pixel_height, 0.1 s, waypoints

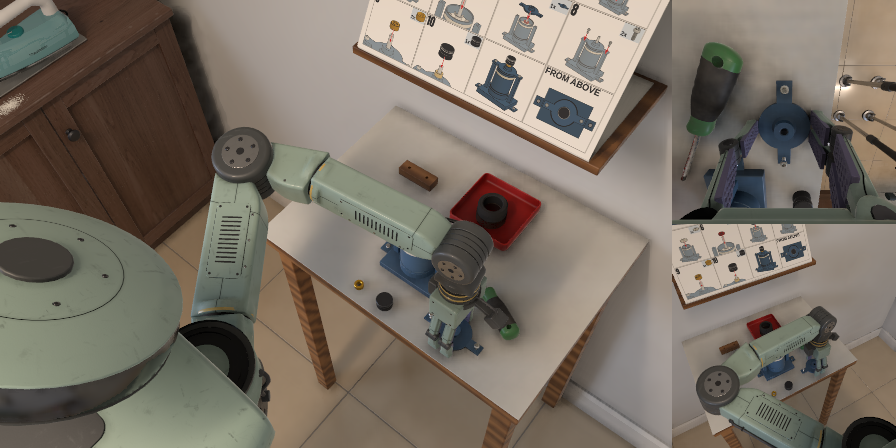R 103 1047 515, 0 100 1, -66 0 -75, 64. Base. Camera 1064, -8 81 58, 100 10 0

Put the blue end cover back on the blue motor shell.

R454322042500500500491 B500500500
